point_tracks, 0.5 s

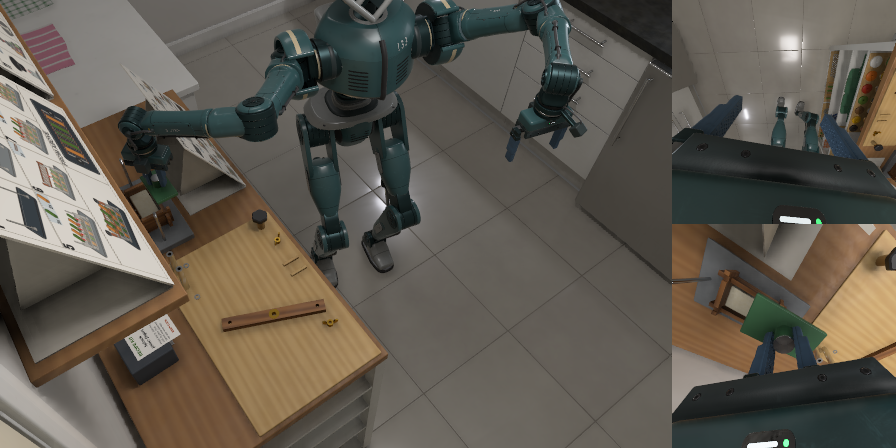R -471 -114 1547, 0 59 81, 98 15 -11, 25. L 461 -176 1380, -1 59 81, -94 28 -21, 110. Base. Camera 1403, 1 -59 -81
0: (143.7, 147.9, 1.450)
1: (147.5, 178.3, 1.549)
2: (163.9, 180.7, 1.545)
10: (546.6, 110.0, 1.283)
11: (507.2, 155.1, 1.367)
12: (555.1, 141.0, 1.394)
base: (0.000, 0.000, 0.000)

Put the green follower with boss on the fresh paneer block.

0: (127.3, 159.8, 1.532)
1: (135.7, 188.6, 1.630)
2: (143.0, 189.7, 1.627)
10: (546.7, 110.1, 1.283)
11: (507.2, 155.2, 1.367)
12: (555.1, 141.1, 1.394)
